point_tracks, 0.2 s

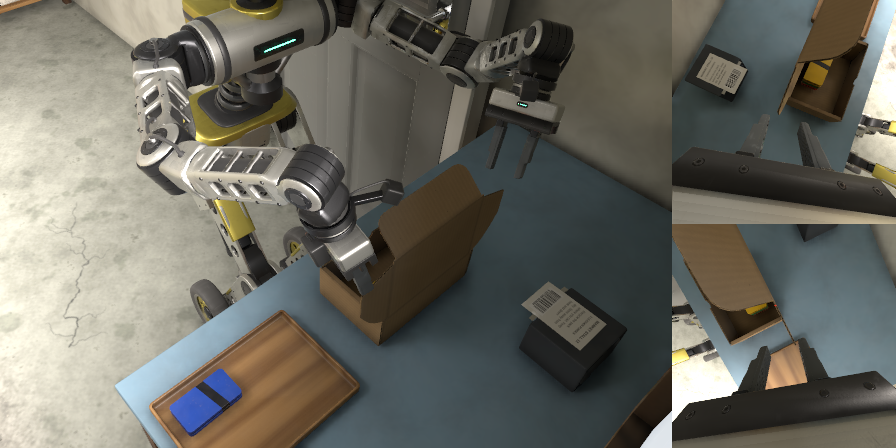R 28 71 842, 27 59 76, 47 60 -64, 40. L 288 -98 1011, -23 92 33, -81 -37 46, 40. Base. Camera 889, 2 -68 -74
0: (331.7, 222.4, 0.751)
1: (344.9, 259.3, 0.861)
2: (365.7, 287.1, 0.823)
10: (528.4, 95.7, 0.972)
11: (488.2, 159.8, 1.025)
12: (521.6, 171.3, 0.997)
base: (0.000, 0.000, 0.000)

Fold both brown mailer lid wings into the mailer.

0: (338.0, 224.9, 0.743)
1: (347.2, 262.3, 0.854)
2: (370.3, 289.6, 0.817)
10: (532.7, 96.6, 0.971)
11: (490.9, 159.4, 1.027)
12: (524.3, 171.7, 1.001)
